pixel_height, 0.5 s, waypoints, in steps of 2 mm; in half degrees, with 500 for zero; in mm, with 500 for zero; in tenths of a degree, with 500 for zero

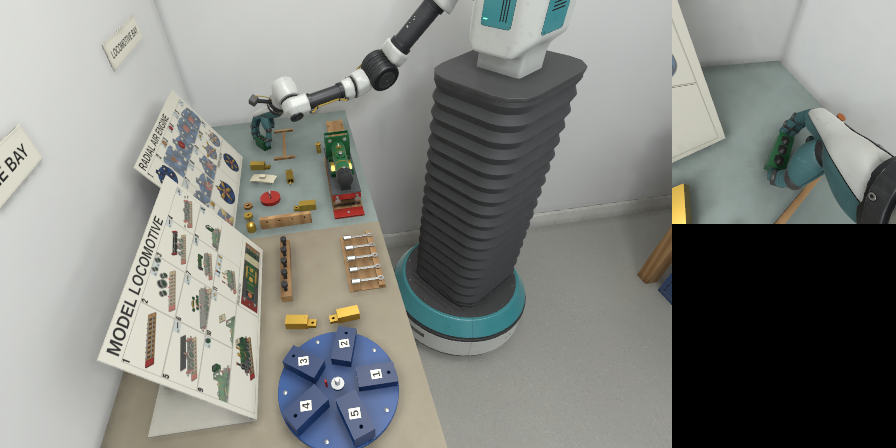R -314 673 1202, -20 97 -17, -63 0 77, 58, tips 15 11 124, 24 84 126, 6 83 125, -10 40 66, -22 39 60. Base. Camera 1553, -5 67 74, 100 8 0

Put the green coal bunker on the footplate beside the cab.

R261139440501499500482t501515499i499493500m499492499r500501498l501501498 B500500500
